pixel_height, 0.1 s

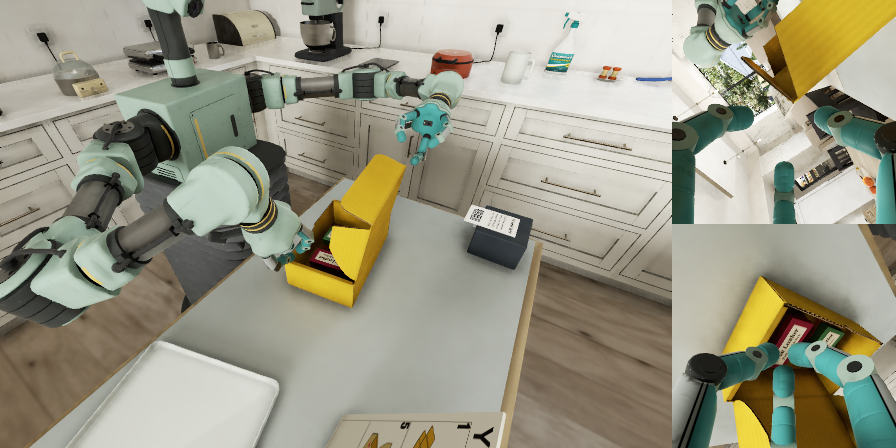R -86 412 415, 19 89 42, 37 -46 81, 9, tips 0 -13 147, 11 6 147, -11 6 146. L 172 295 609, -45 22 -87, 11 98 19, 54, tips 0 35 147, 31 -18 147, -30 -17 146. Base. Camera 555, 0 64 76, 100 1 0

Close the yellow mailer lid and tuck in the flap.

R292250138500500500501t500500500i500500500m500500500 L415147259500500500501t500500500i500500500m500500500 B500500500
